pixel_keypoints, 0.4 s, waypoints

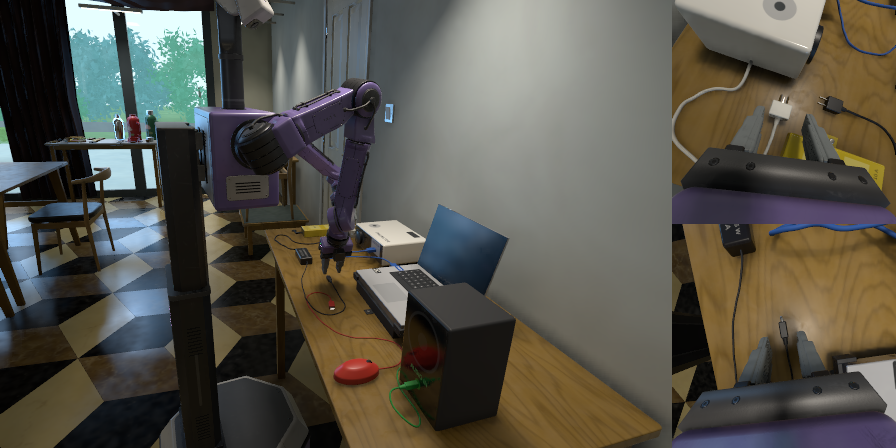R -15 143 1252, -14 75 64, 95 -7 29, 37. L 53 -23 1690, 26 93 -26, -88 12 -45, 54. Base. Camera 585, 3 -95 -31

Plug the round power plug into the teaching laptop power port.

R499538520485578519501575519 L504453500 B500500500
